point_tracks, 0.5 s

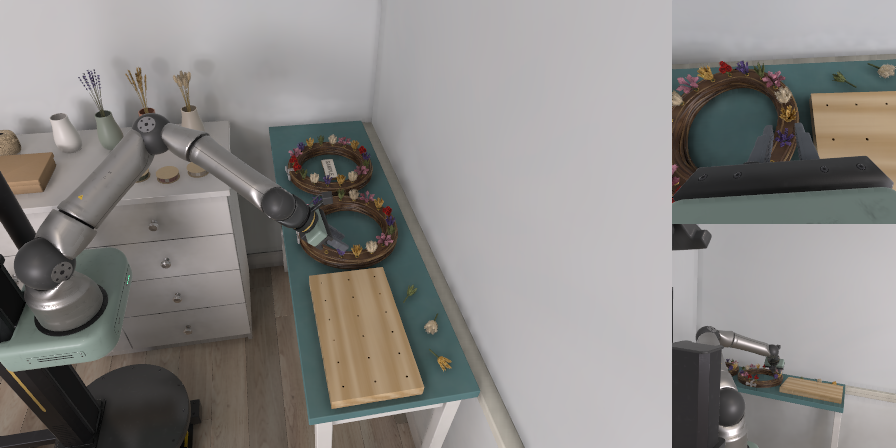R 14 47 1205, 67 42 61, 25 65 -72, 30. Base. Camera 928, 2 -74 -67
0: (308.4, 221.5, 1.131)
1: (337.8, 234.3, 1.223)
2: (342.7, 247.2, 1.187)
base: (0.000, 0.000, 0.000)

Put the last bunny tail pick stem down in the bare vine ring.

0: (334.1, 223.4, 1.079)
1: (367.4, 235.0, 1.171)
2: (369.2, 263.1, 1.098)
